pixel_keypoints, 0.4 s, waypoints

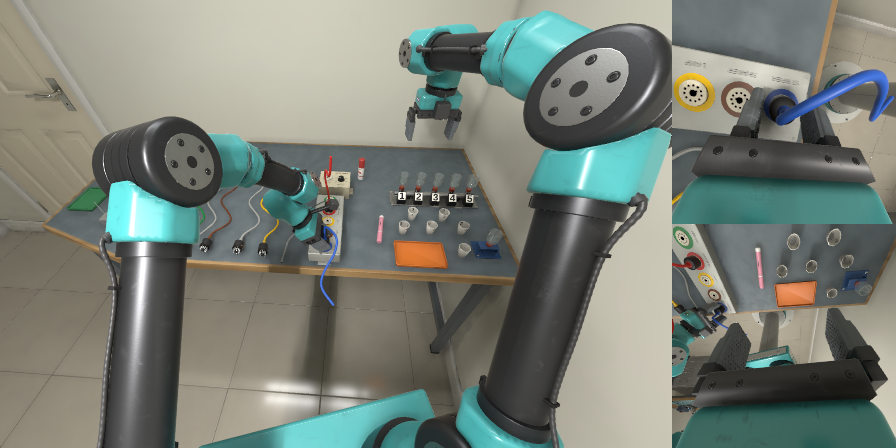R 242 -237 700, 0 69 72, 100 -3 3, 94. L -36 49 825, 56 59 59, -5 73 -68, 48. Camera 1502, 0 -69 -72

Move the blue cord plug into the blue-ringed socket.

R604290500 L444480488
